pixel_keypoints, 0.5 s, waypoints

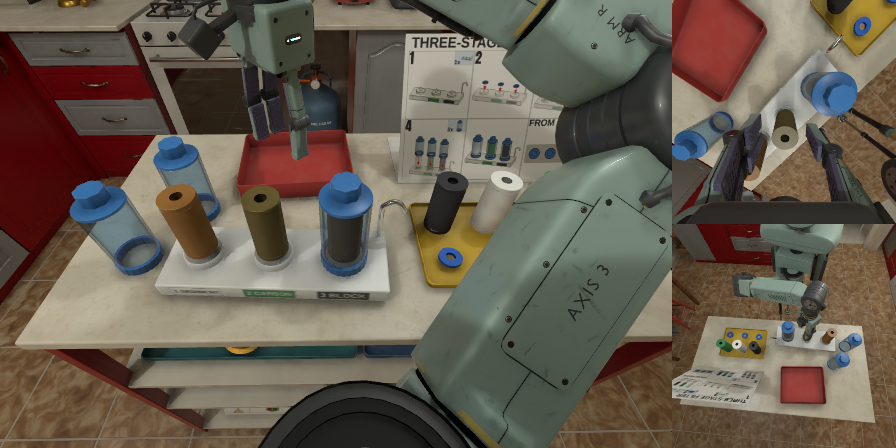R -68 -116 399, -1 66 75, 66 57 -49, 56. Base. Head 13 48. Camera 471, 0 -67 -74

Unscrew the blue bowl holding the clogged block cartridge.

R510231425495368455521420425 E499500
